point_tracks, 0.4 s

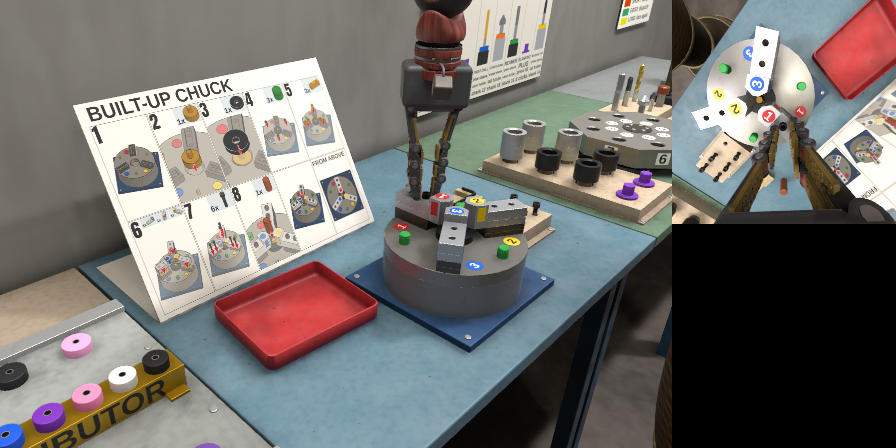R 136 -62 877, -1 88 47, -100 -2 0, 17. Camera 507, 1 -88 -47
0: (432.1, 103.8, 0.821)
1: (437.1, 182.0, 0.877)
2: (412.8, 181.6, 0.877)

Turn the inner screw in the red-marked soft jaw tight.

0: (428.9, 103.9, 0.821)
1: (430.7, 178.9, 0.887)
2: (413.4, 184.8, 0.867)
